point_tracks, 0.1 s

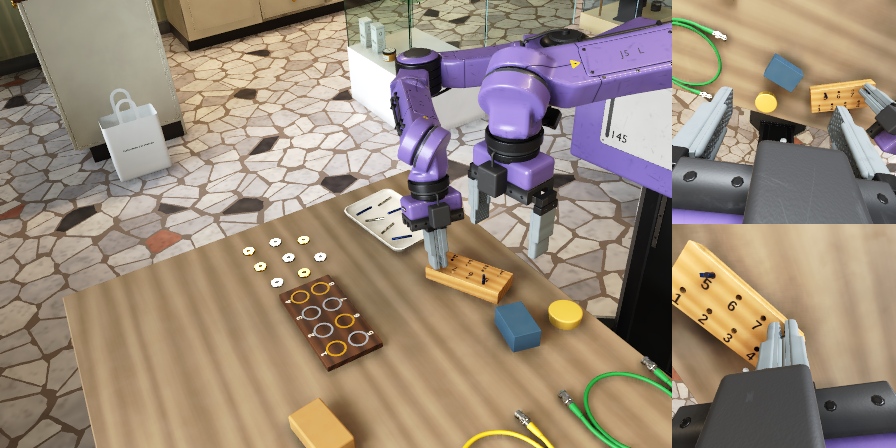R 179 62 1131, 17 92 36, -96 23 -16, 4. L 234 7 874, 11 80 59, -57 -43 70, 94. Camera 778, -10 -80 -59
0: (429.2, 194.8, 1.087)
1: (443.2, 256.9, 1.133)
2: (430.6, 260.2, 1.129)
10: (512.0, 151.2, 0.804)
11: (476.6, 210.4, 0.914)
12: (540.3, 247.3, 0.834)

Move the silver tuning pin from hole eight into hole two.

0: (429.0, 189.1, 1.081)
1: (442.1, 252.1, 1.126)
2: (431.4, 254.8, 1.123)
10: (512.1, 151.1, 0.803)
11: (476.8, 210.3, 0.913)
12: (540.5, 247.2, 0.834)
